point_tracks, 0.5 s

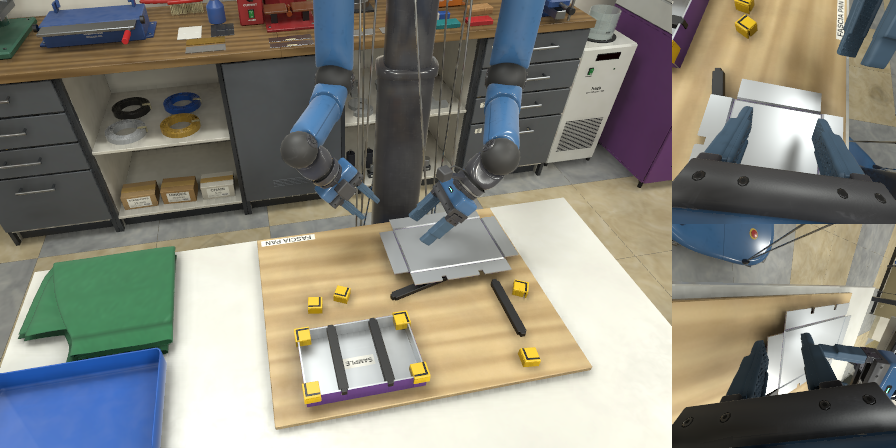R 69 -43 1120, 64 48 59, 67 -74 -12, 40. L 192 6 1084, -65 64 42, -19 -66 73, 70. Base. Camera 840, -2 -74 -68
0: (331.0, 176.3, 1.048)
1: (356.1, 214.0, 1.123)
2: (373.5, 194.8, 1.116)
10: (461.5, 189.6, 1.034)
11: (414.8, 212.6, 1.116)
12: (427.6, 239.4, 1.051)
base: (0.000, 0.000, 0.000)

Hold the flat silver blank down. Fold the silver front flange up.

0: (340.6, 177.1, 1.091)
1: (366.8, 209.0, 1.171)
2: (384.7, 193.0, 1.148)
10: (461.5, 189.6, 1.034)
11: (414.7, 212.6, 1.116)
12: (427.6, 239.5, 1.051)
